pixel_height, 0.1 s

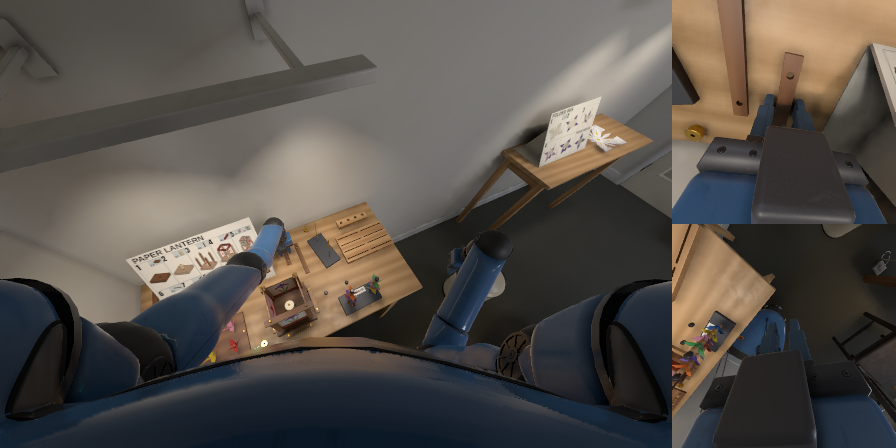R 393 708 269, 6 99 9, 98 -3 -22, 18. L -240 958 453, 0 100 0, -92 0 -40, 29. Base. Camera 965, 0 84 54, 100 0 0

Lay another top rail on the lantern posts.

R454269257 L284251008500500500471 B500500500
